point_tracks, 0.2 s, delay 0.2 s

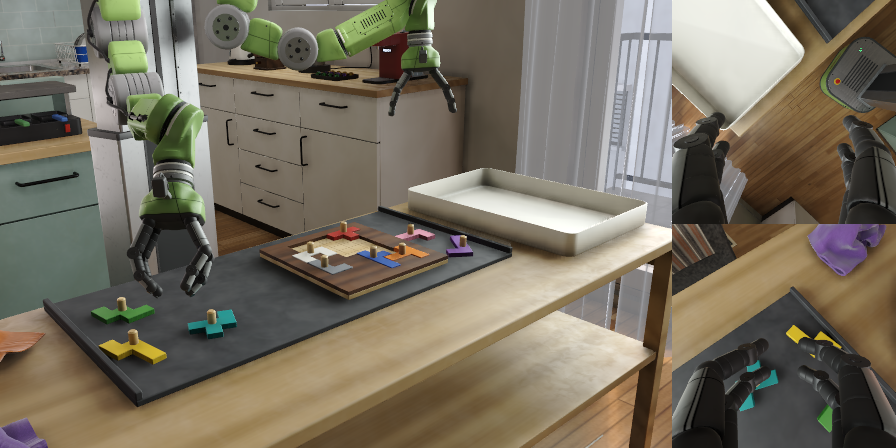R -237 88 971, 5 96 -28, -100 4 -4, 32, tips 18 -24 146, 18 24 147, -18 24 146, -18 -24 146. L 210 -282 1653, 6 98 21, -100 4 8, 126, tips 18 74 147, 18 -74 147, -18 -74 147, -18 74 147. Base. Camera 484, -2 -95 -32
0: (171.9, 204.7, 1.004)
1: (188.4, 283.3, 0.972)
2: (151.8, 284.8, 0.970)
3: (0.018, -0.024, 0.146)
4: (0.018, 0.024, 0.147)
5: (-0.018, 0.024, 0.146)
6: (-0.018, -0.024, 0.146)
10: (419.4, 57.5, 1.627)
11: (391.0, 109.5, 1.658)
12: (451.1, 106.2, 1.647)
13: (0.018, 0.074, 0.147)
14: (0.018, -0.074, 0.147)
15: (-0.018, -0.074, 0.147)
16: (-0.018, 0.074, 0.147)
base: (0.000, 0.000, 0.000)

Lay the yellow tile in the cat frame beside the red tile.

0: (134.3, 218.2, 0.973)
1: (148.2, 300.2, 0.939)
2: (110.5, 301.2, 0.938)
3: (0.018, -0.025, 0.146)
10: (419.4, 57.4, 1.627)
11: (391.0, 109.4, 1.658)
12: (451.0, 106.1, 1.646)
